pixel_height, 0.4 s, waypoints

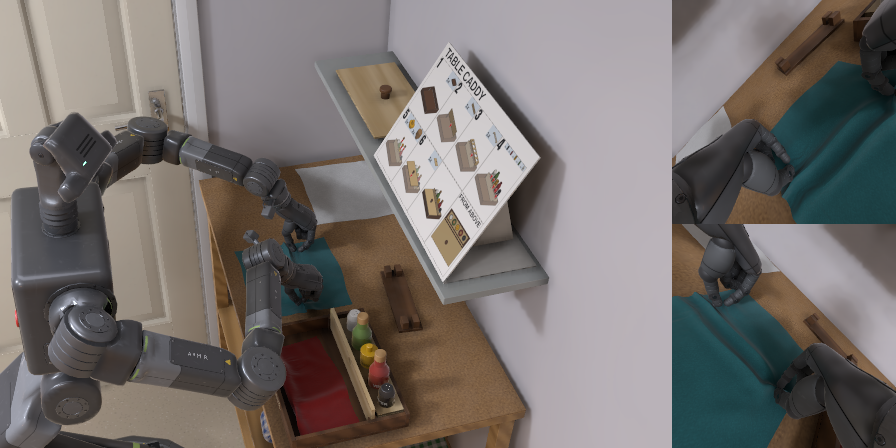R -50 1455 1459, -2 100 3, 86 0 51, 0, tips 16 38 123, 17 53 123, 7 45 63, -10 43 56, -22 42 51. L -65 1455 1642, -10 99 -4, -99 -11 -4, 0, tips 16 -37 123, 17 -55 123, 7 -43 70, -10 -40 62, -21 -39 56. Base. Camera 1468, 1 64 77, 100 -2 0

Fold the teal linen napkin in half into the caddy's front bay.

R301299012500500500501t500509497i501493497m500500500r500500500l501499501 L303246011500500500515t499510502i498482503m499500504r500500503l500500504
